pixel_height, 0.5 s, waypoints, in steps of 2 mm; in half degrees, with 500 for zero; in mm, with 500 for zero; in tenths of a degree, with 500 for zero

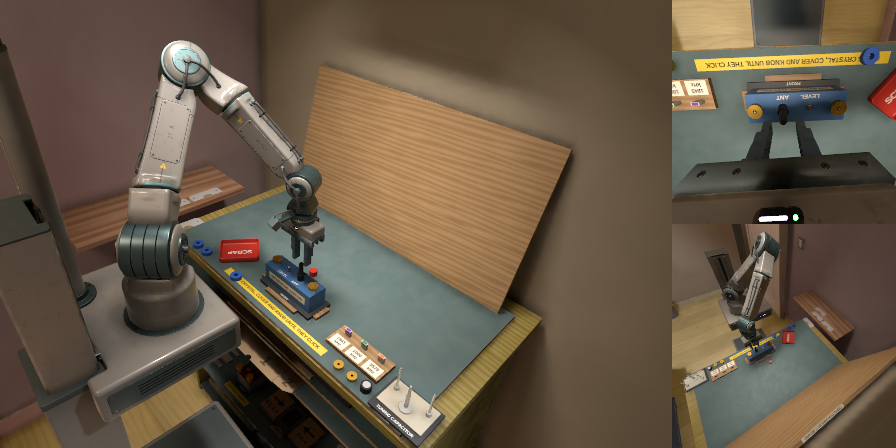R -41 728 921, 0 100 2, -74 -1 68, 32. Base. Camera 1700, 4 56 83, 100 -7 0

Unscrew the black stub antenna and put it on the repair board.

R300274455499503499500 B500500500
